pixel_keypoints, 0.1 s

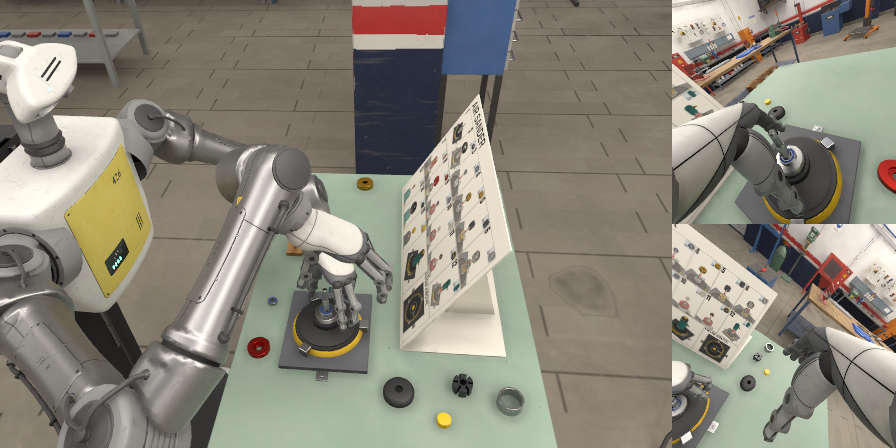R 10 87 800, 4 75 66, 99 6 -13, 104, tips 9 -10 133, 25 112 135, 7 113 135, -11 113 131. L -19 172 1069, -10 86 50, -67 -43 61, 104, tips 9 9 133, 25 -111 135, 7 -112 135, -11 -44 71. Base. Camera 910, -4 -75 -66

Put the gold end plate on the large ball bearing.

R502496500466579500545587500 L496546493472597491509641496t501495500i500504500m500508500r500500500 B500500500
